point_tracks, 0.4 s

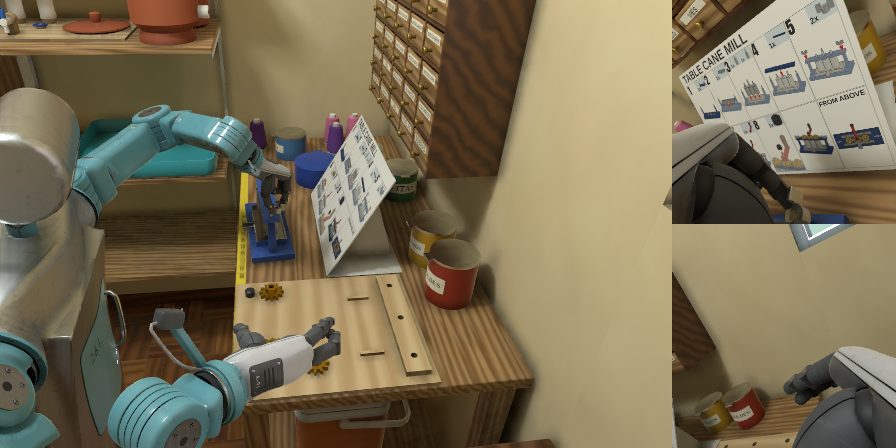R -67 138 655, -4 -15 99, 100 -2 4, 96, tips 15 -12 123, 21 106 124, 4 106 125. L -138 -41 1164, -3 85 53, -65 39 -65, 5, tips 16 -32 124, 16 -60 125, 7 -45 63. Base. Camera 1616, 3 -84 -54
0: (277.2, 368.3, 0.536)
1: (239.4, 329.1, 0.653)
2: (328.0, 326.7, 0.657)
3: (0.015, -0.012, 0.123)
4: (0.021, 0.106, 0.124)
5: (0.004, 0.106, 0.125)
10: (273.8, 158.3, 1.101)
11: (271.8, 207.4, 1.156)
12: (279.7, 203.4, 1.172)
13: (0.016, -0.032, 0.124)
14: (0.016, -0.060, 0.125)
15: (0.007, -0.045, 0.063)
base: (0.000, 0.000, 0.000)

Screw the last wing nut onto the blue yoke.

0: (277.0, 368.1, 0.536)
1: (239.3, 328.9, 0.653)
2: (327.9, 326.5, 0.657)
10: (266.7, 156.3, 1.146)
11: (266.3, 203.3, 1.203)
12: (271.5, 199.9, 1.218)
13: (0.016, -0.042, 0.121)
14: (0.018, -0.050, 0.122)
